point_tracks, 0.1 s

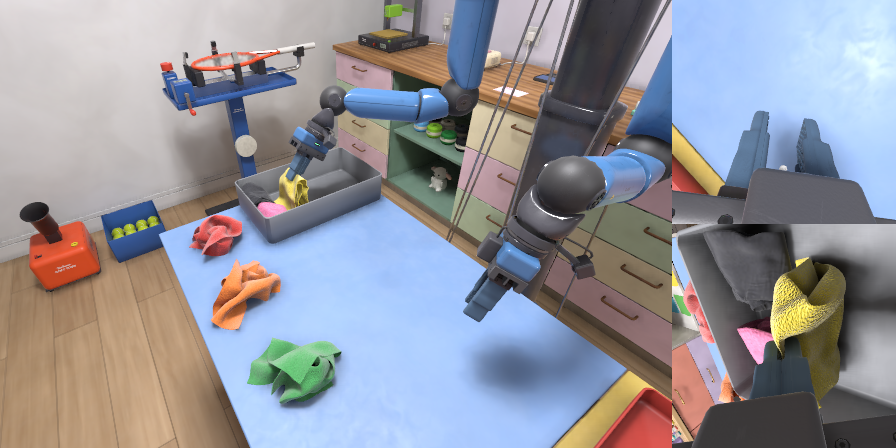R -117 -129 991, -50 84 22, 66 21 72, 4. L 222 129 581, -37 81 46, 38 -32 87, 26. Base. Camera 607, -3 -79 -62
0: (313.6, 135.6, 0.965)
1: (288.6, 173.8, 0.982)
2: (295.1, 176.5, 0.999)
10: (521.0, 245.4, 0.526)
11: (475.8, 297.2, 0.601)
12: (474.3, 311.9, 0.561)
base: (0.000, 0.000, 0.000)

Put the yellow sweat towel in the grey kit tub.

0: (318.2, 135.7, 0.973)
1: (293.6, 173.7, 0.991)
2: (300.5, 176.4, 1.009)
10: (521.0, 245.3, 0.526)
11: (475.8, 297.1, 0.601)
12: (474.2, 311.8, 0.561)
